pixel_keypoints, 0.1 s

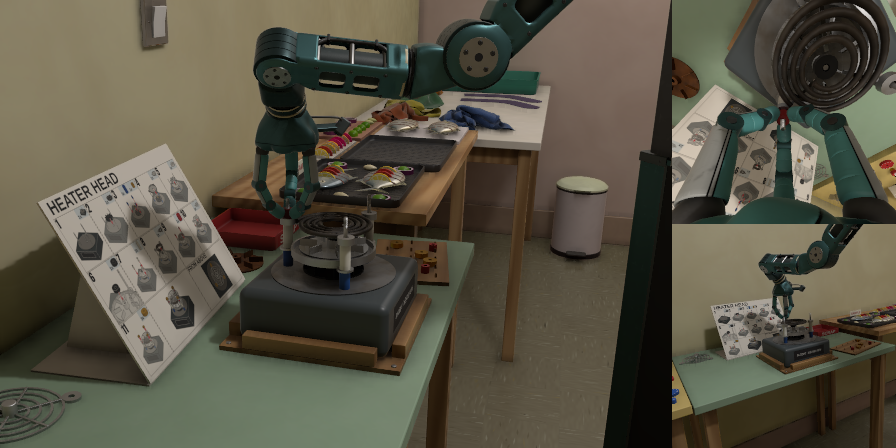R -74 -25 1184, -1 95 30, -9 29 -95, 11, tips 0 -15 152, 11 7 152, -11 7 152. Base. Camera 517, 1 -95 -30

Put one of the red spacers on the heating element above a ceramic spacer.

R451357500453468501450477498t500499500i500500500m499500500 B500500500
